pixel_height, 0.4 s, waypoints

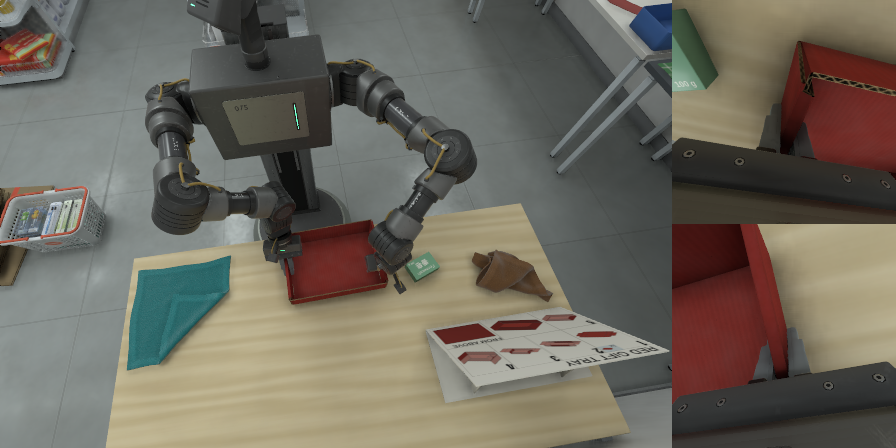R -173 970 330, 7 89 -44, -99 0 -15, 10. L 119 962 347, -4 97 25, -99 0 -17, 9. Base. Camera 995, -2 89 45, 100 2 0

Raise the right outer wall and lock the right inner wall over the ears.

R288272011494500500490 L379263032500501501495 B500500500
